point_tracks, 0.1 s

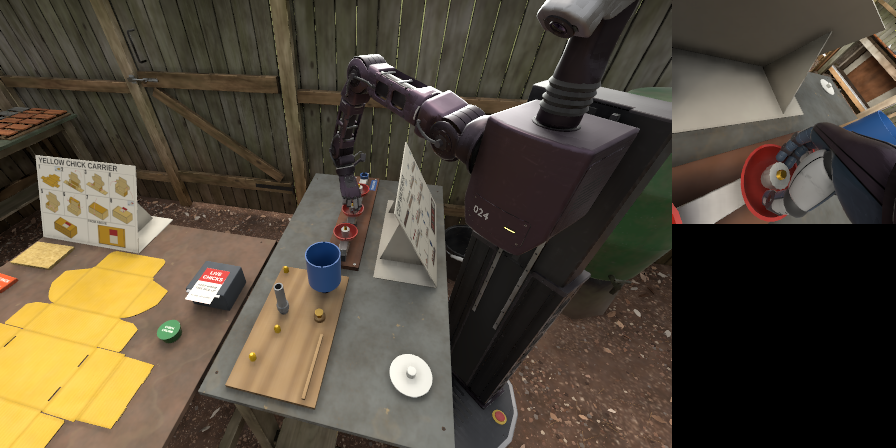R 60 -66 1085, -2 67 75, 33 71 -62, 34, tips 13 16 104, 20 63 105, 5 63 105, -9 34 55, -18 33 49. Base. Camera 758, -3 -76 -65
0: (354.1, 178.2, 0.995)
1: (349.0, 199.4, 1.102)
2: (354.6, 209.6, 1.068)
3: (0.013, 0.016, 0.104)
4: (0.020, 0.063, 0.105)
5: (0.005, 0.063, 0.105)
6: (-0.009, 0.034, 0.055)
7: (-0.018, 0.033, 0.049)
base: (0.000, 0.000, 0.000)

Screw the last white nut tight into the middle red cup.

0: (356.4, 177.4, 0.999)
1: (346.2, 200.9, 1.096)
2: (358.2, 208.3, 1.073)
3: (0.013, 0.015, 0.105)
4: (0.020, 0.063, 0.106)
5: (0.005, 0.062, 0.105)
7: (-0.018, 0.033, 0.050)
